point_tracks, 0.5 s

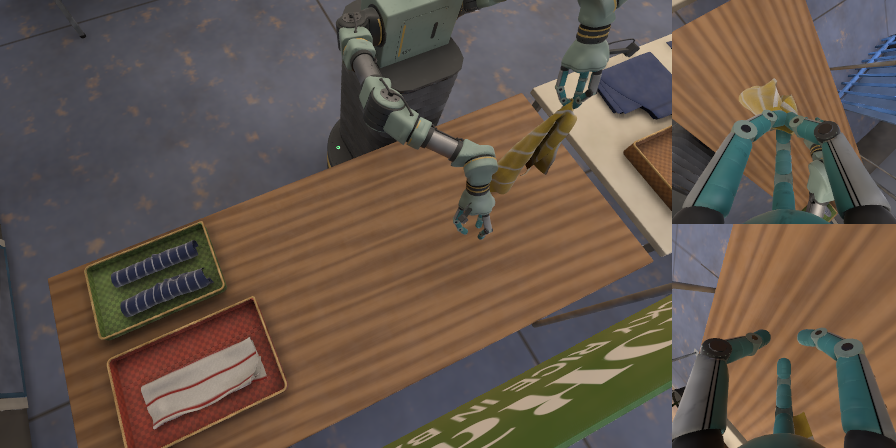R 408 17 1135, 19 73 66, -37 -57 74, 36, tips 0 -26 147, 23 13 147, -23 13 147. L 584 -302 952, 17 70 70, 38 61 -70, 0, tips 0 8 148, 7 0 147, -8 -5 148. Base. Camera 1203, 1 -37 -93
0: (476.0, 197.0, 1.057)
1: (480.1, 234.3, 1.115)
2: (467.9, 223.2, 1.156)
3: (0.000, -0.026, 0.147)
4: (0.023, 0.013, 0.147)
5: (-0.023, 0.013, 0.147)
10: (586.2, 51.1, 0.868)
11: (575.6, 101.7, 0.945)
12: (569.1, 98.6, 0.959)
13: (0.000, 0.008, 0.148)
14: (0.007, 0.000, 0.147)
15: (-0.008, -0.005, 0.148)
base: (0.000, 0.000, 0.000)

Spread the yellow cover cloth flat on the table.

0: (472.7, 189.3, 1.049)
1: (480.2, 226.2, 1.108)
2: (467.1, 213.2, 1.154)
3: (0.000, -0.030, 0.147)
4: (0.026, 0.015, 0.147)
5: (-0.026, 0.015, 0.147)
10: (586.0, 48.9, 0.869)
11: (574.7, 102.6, 0.938)
12: (563.6, 95.4, 0.967)
13: (0.000, -0.013, 0.136)
14: (-0.018, 0.011, 0.129)
15: (0.019, 0.011, 0.129)
